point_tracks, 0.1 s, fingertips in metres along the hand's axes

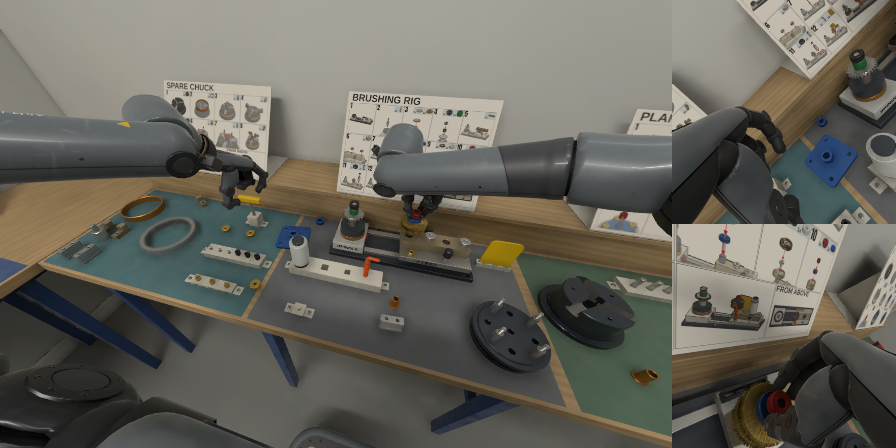R 216 -36 598, 0 75 66, 93 -24 27, 25, tips 17 24 123, 25 66 124, 6 66 124, -13 42 57. L -211 -62 535, -1 74 67, -43 60 -67, 29, tips 17 -15 108, 27 -77 109, 6 -44 75, -13 -40 67. Base. Head 15 42. Camera 1400, 0 -74 -67
0: (428.1, 168.6, 0.518)
1: (408.7, 211.4, 0.592)
2: (422.8, 207.6, 0.604)
3 thumb: (0.017, 0.024, 0.123)
4 index: (0.025, 0.066, 0.124)
5 middle: (0.006, 0.066, 0.124)
6 ring: (-0.013, 0.042, 0.057)
10: (231.2, 148.5, 0.454)
11: (239.2, 202.6, 0.518)
12: (253.5, 191.7, 0.551)
13 thumb: (0.017, -0.015, 0.108)
14 index: (0.027, -0.077, 0.109)
15 middle: (0.006, -0.044, 0.075)
16 ring: (-0.013, -0.040, 0.067)
base: (0.000, 0.000, 0.000)
head: (0.262, 0.734)

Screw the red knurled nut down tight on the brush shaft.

0: (428.4, 168.9, 0.518)
1: (411.3, 214.5, 0.583)
2: (420.1, 205.2, 0.613)
3 thumb: (0.017, 0.019, 0.123)
4 index: (0.025, 0.071, 0.124)
5 middle: (0.006, 0.072, 0.124)
6 ring: (-0.013, 0.041, 0.060)
10: (231.8, 148.4, 0.454)
11: (239.5, 202.5, 0.518)
12: (253.9, 191.6, 0.551)
14 index: (0.026, -0.078, 0.109)
15 middle: (0.006, -0.044, 0.074)
